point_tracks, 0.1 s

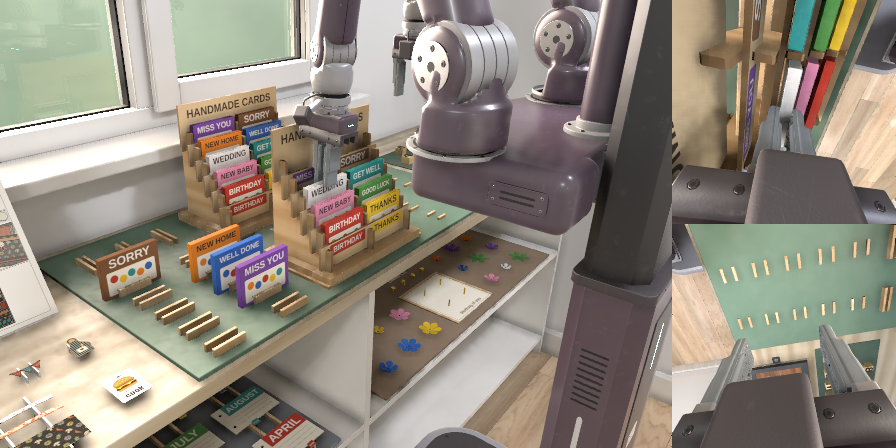R 173 -293 1293, -1 91 41, -76 -28 58, 70. L -19 -83 1044, -7 90 42, 76 32 -56, 11. Base. Camera 1289, 1 -91 -42
0: (416.5, 35.5, 1.243)
1: (429.9, 94.6, 1.267)
2: (396.0, 88.8, 1.319)
10: (328.8, 111.1, 0.993)
11: (331.1, 179.1, 1.035)
12: (318.3, 174.4, 1.053)
base: (0.000, 0.000, 0.000)

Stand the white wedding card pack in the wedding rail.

0: (416.6, 35.5, 1.243)
1: (430.0, 94.6, 1.267)
2: (396.0, 88.8, 1.319)
10: (329.1, 111.4, 0.994)
11: (329.2, 178.5, 1.039)
12: (320.8, 175.5, 1.050)
